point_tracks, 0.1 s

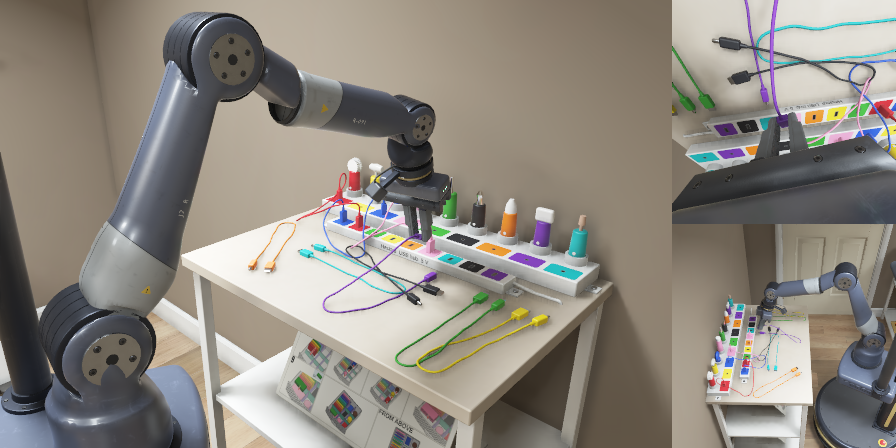R 151 15 1024, 18 79 59, -82 -21 53, 15. Base. Camera 481, 0 -93 -37
0: (412.5, 175.1, 0.953)
1: (427.9, 233.3, 1.015)
2: (410.4, 229.0, 1.033)
base: (0.000, 0.000, 0.000)

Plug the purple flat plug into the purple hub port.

0: (423.5, 165.0, 0.949)
1: (430.0, 226.6, 1.008)
2: (419.2, 224.7, 1.017)
